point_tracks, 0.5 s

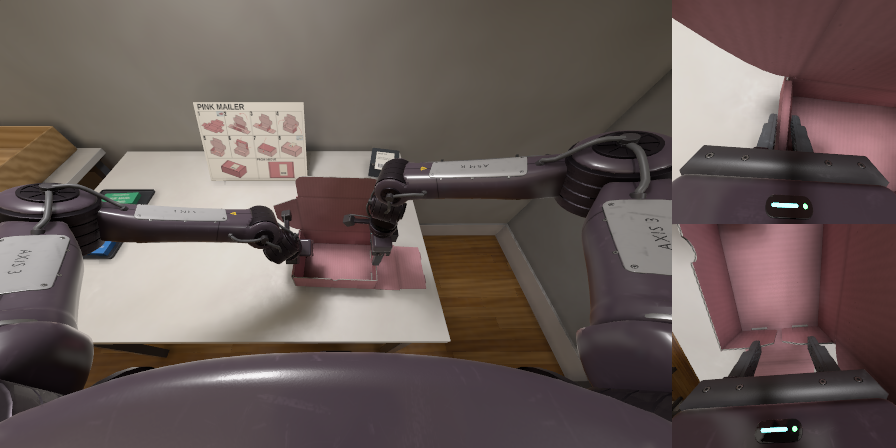R 118 81 681, 0 58 82, 2 -82 58, 67. L -116 83 735, 7 15 99, 100 -1 -7, 19. Base. Head 0 54. Camera 688, 0 -58 -81
0: (380.5, 227.5, 0.583)
1: (375.1, 262.8, 0.656)
2: (372.8, 237.5, 0.706)
10: (289.9, 246.7, 0.617)
11: (305.7, 248.3, 0.734)
12: (293.8, 248.4, 0.736)
base: (0.000, 0.000, 0.000)
head: (0.000, 0.948)

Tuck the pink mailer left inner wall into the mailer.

0: (380.6, 232.1, 0.594)
1: (375.6, 267.0, 0.665)
2: (373.2, 241.2, 0.718)
10: (291.2, 248.5, 0.626)
11: (301.7, 249.9, 0.745)
12: (295.6, 249.8, 0.745)
base: (0.000, 0.000, 0.001)
